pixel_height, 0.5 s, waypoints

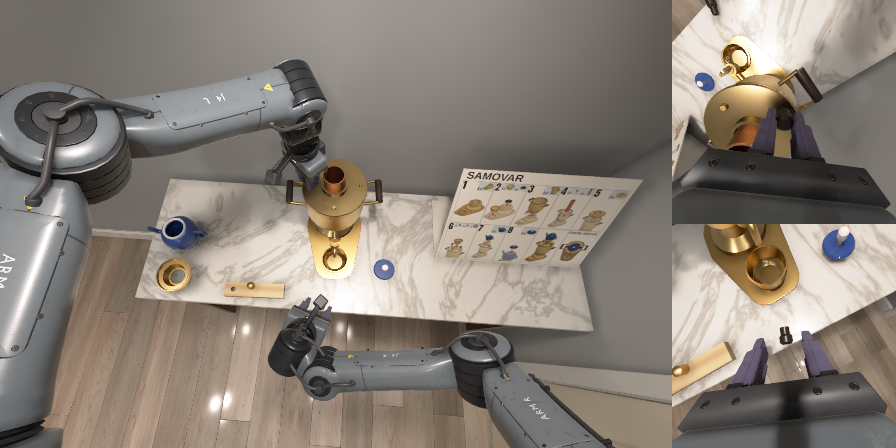R -49 840 90, 20 85 49, 92 0 -38, 49. L -66 654 367, 0 100 0, -66 0 75, 23. Base. Head 5 69. Camera 917, 0 93 36, 100 0 0

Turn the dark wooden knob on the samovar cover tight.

R317307078500500500500 L307178262500630501477 B500500500 E500500
